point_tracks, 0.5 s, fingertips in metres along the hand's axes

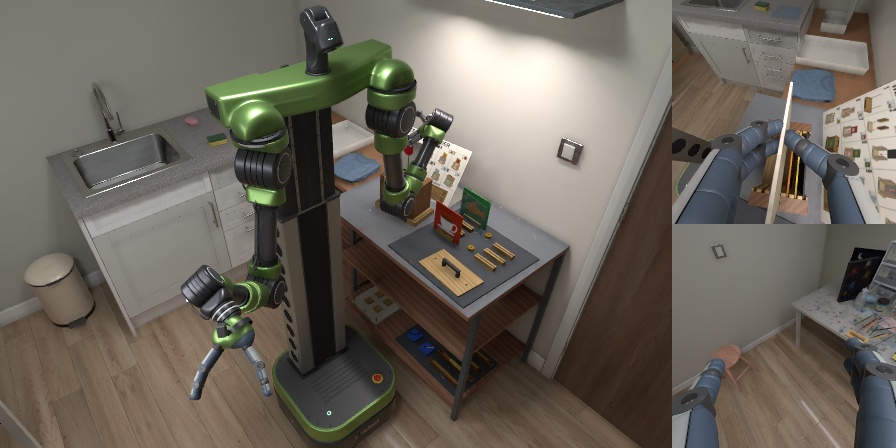R -216 345 978, 4 93 -36, -100 5 0, 126, tips 0 -75 146, 12 74 147, -12 74 147. L 304 -345 1959, -56 29 77, 65 -43 63, 0, tips 0 7 145, 12 -8 147, -12 -8 146. Base. Camera 1331, -4 -78 -63
0: (232.4, 330.8, 1.021)
1: (265.8, 388.0, 0.978)
2: (195.2, 391.4, 0.978)
3 thumb: (0.000, -0.075, 0.146)
4 index: (0.012, 0.074, 0.147)
5 middle: (-0.012, 0.074, 0.147)
10: (429.3, 126.8, 1.866)
11: (409.8, 138.9, 1.965)
12: (407.1, 140.4, 1.952)
13 thumb: (0.000, 0.007, 0.145)
14 index: (0.012, -0.008, 0.147)
15 middle: (-0.012, -0.008, 0.146)
base: (0.000, 0.000, 0.000)

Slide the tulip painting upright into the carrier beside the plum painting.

0: (232.6, 331.2, 1.021)
1: (265.9, 388.5, 0.977)
2: (195.3, 391.8, 0.978)
10: (427.9, 130.7, 1.879)
11: (408.6, 142.5, 1.978)
12: (405.9, 144.0, 1.966)
13 thumb: (0.000, -0.021, 0.128)
14 index: (0.012, 0.020, 0.131)
15 middle: (-0.012, 0.019, 0.129)
